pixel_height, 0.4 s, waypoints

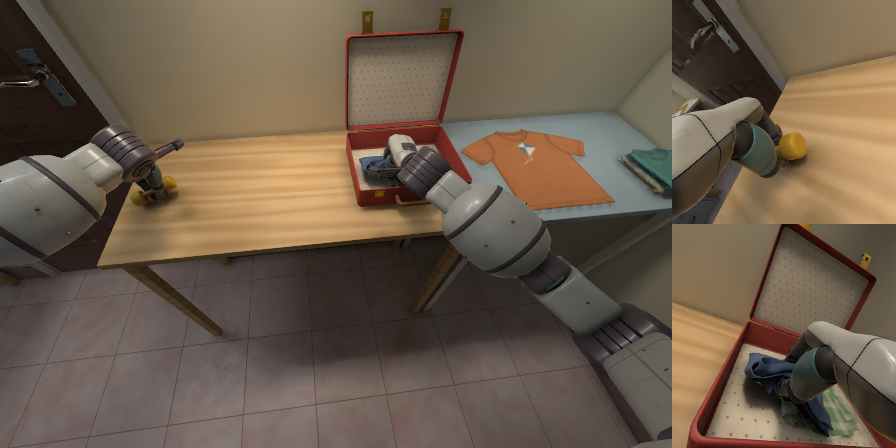R 148 553 605, -12 92 37, 14 -35 92, 1, tips 20 43 154, 29 65 155, 7 65 156. L -494 577 526, -2 100 1, 76 2 -65, 0, tips 17 -53 151, 31 -60 154, 6 -63 152. Base. Head -6 54. Camera 599, 0 81 59, 100 0 0

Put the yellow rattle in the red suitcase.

R386167047499501500551t502476499i501530499m499529498 L159192022500500500500t506473488i497522489m500506497 B500500500
